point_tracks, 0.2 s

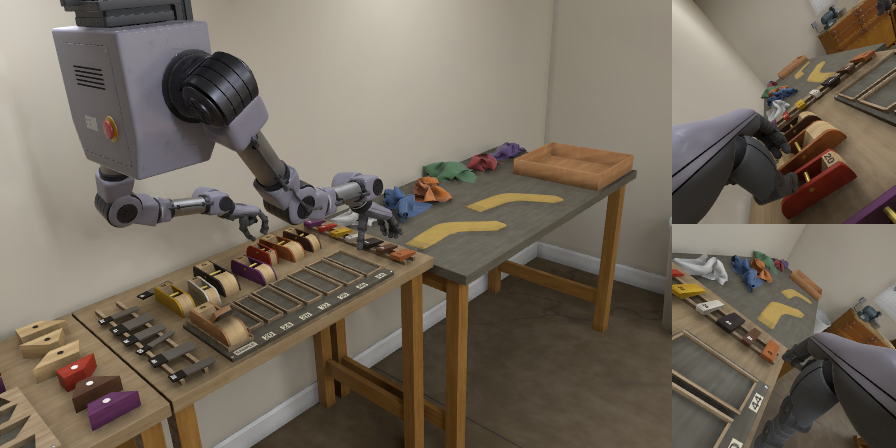R 110 45 1727, 7 92 39, 72 -31 62, 96, tips 15 -12 123, 26 105 124, 5 106 125, -16 106 122, -40 102 103. L -252 34 1920, 25 81 53, -69 53 -49, 28, tips 16 -28 123, 23 -71 125, 5 -73 124, -11 -40 65, -27 -38 59. Base. Camera 1698, -6 -92 -39
0: (371.4, 199.5, 1.680)
1: (359.1, 245.1, 1.691)
2: (386.6, 232.0, 1.763)
3: (0.015, -0.012, 0.123)
4: (0.026, 0.105, 0.124)
5: (0.005, 0.106, 0.125)
6: (-0.016, 0.106, 0.122)
7: (-0.040, 0.102, 0.103)
10: (244.1, 202.6, 1.857)
11: (250.6, 237.8, 1.909)
12: (262.0, 229.7, 1.932)
13: (0.016, -0.028, 0.123)
14: (0.023, -0.071, 0.125)
15: (0.005, -0.073, 0.124)
16: (-0.011, -0.040, 0.065)
17: (-0.027, -0.038, 0.059)
base: (0.000, 0.000, 0.000)

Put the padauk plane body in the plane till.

10: (244.4, 203.0, 1.859)
11: (249.4, 239.2, 1.908)
12: (263.9, 228.6, 1.939)
13: (0.015, -0.018, 0.124)
14: (0.023, -0.075, 0.126)
15: (0.005, -0.075, 0.125)
16: (-0.011, -0.040, 0.066)
